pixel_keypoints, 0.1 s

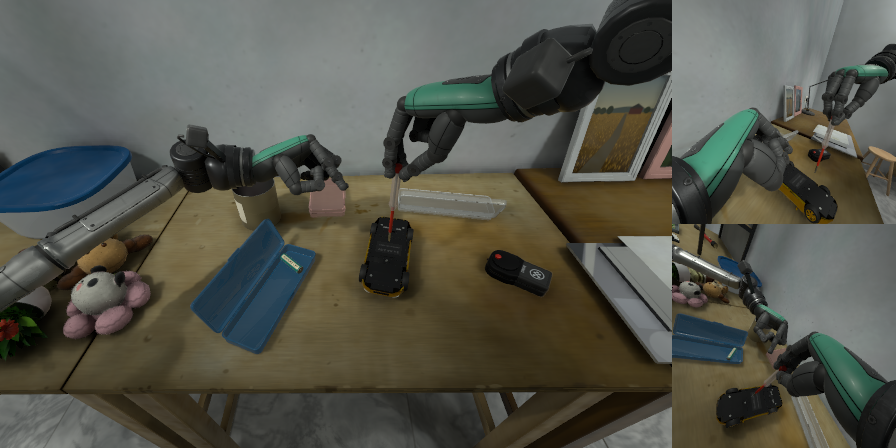R 86 -66 372, -20 64 74, -66 -65 38, 0, tips 15 45 122, 25 59 127, 5 51 123, -10 43 56, -22 42 51. L 6 -61 460, 82 57 2, -55 80 -24, 0, tips 21 -44 80, 18 -47 124, 6 -44 74, -10 -40 66, -22 -38 60. Base. Head 5 25. Camera 419, -2 -75 -67

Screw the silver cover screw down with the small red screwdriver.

R613275500t503521490i496482492m500494496r500499500l501499501 L437394502502451463507436472t500500500i500500500m500500500r500500500l500500500 B500500500 E499500
